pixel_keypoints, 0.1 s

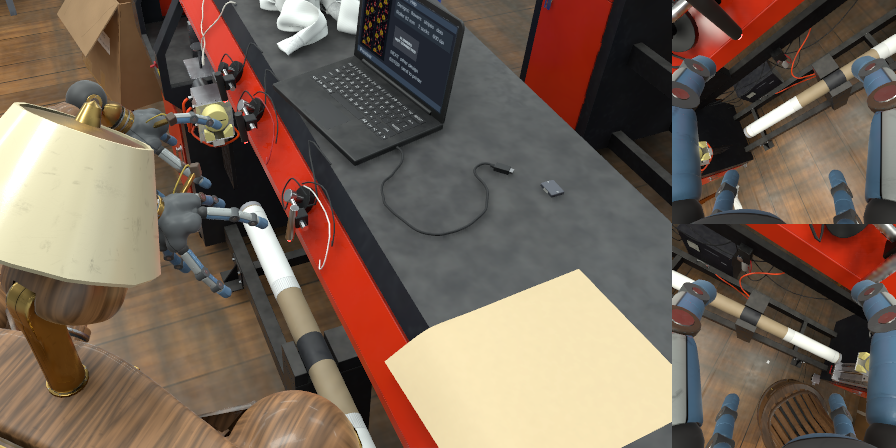R -240 45 1483, 59 39 71, 14 81 -57, 195, tips 0 -110 179, 109 0 179, 0 109 179, -109 0 179. L -353 -150 1683, 59 38 71, 50 51 -70, 195, tips 0 110 179, 110 0 179, 0 -110 179, -110 0 179. Camera 2295, 1 -72 -70

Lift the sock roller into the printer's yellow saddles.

R342499502m500500500r500500500 L312372502t500500500
